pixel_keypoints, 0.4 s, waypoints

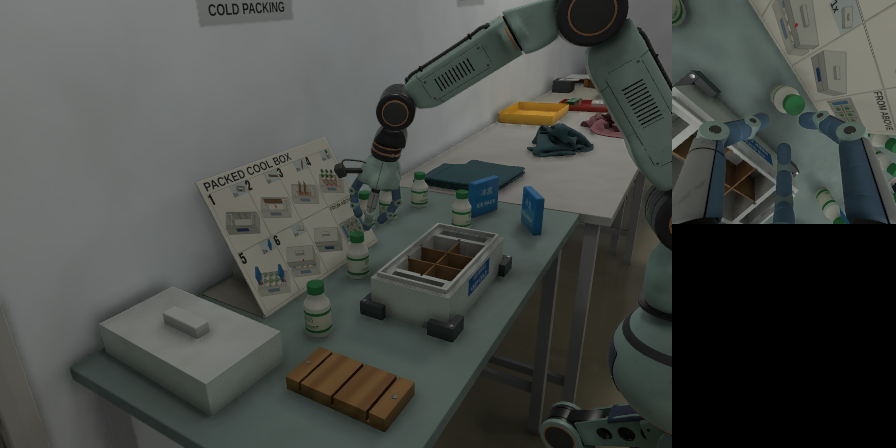R 72 -13 1124, -17 83 53, 20 -50 84, 40, tips 0 -28 146, 24 14 147, -24 14 146. Base. Camera 566, -6 -92 -38

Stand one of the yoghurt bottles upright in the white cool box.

R535424520519505519521480522t500500501i501500500m500500500 B500500500
